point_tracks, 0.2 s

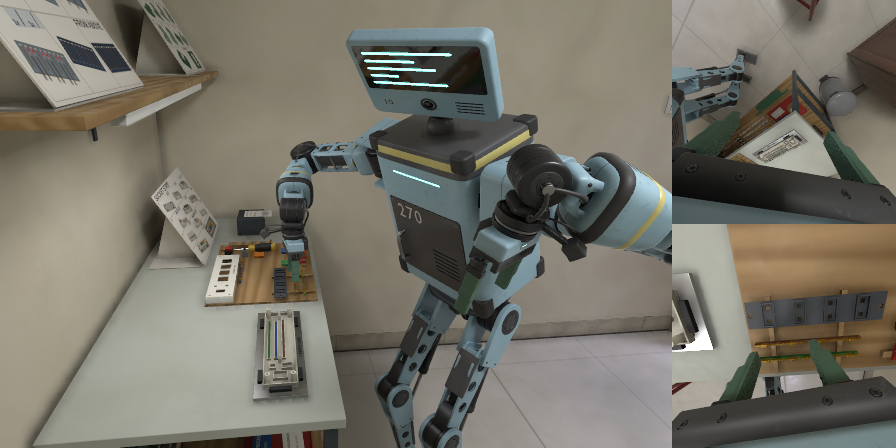R -133 152 1417, -2 94 35, -27 -34 90, 63. L 236 108 723, -18 84 51, -74 23 -63, 110. Base. Camera 715, 2 -94 -35
0: (291.8, 235.9, 1.375)
1: (294.9, 277.5, 1.379)
2: (289.9, 265.9, 1.454)
10: (511.9, 228.5, 0.662)
11: (459.9, 304.9, 0.682)
12: (503.6, 278.6, 0.764)
base: (0.000, 0.000, 0.000)

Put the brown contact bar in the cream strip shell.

0: (293.0, 232.5, 1.402)
1: (294.3, 273.4, 1.406)
2: (292.3, 261.8, 1.483)
10: (511.7, 228.6, 0.661)
11: (459.8, 305.1, 0.682)
12: (503.5, 278.8, 0.764)
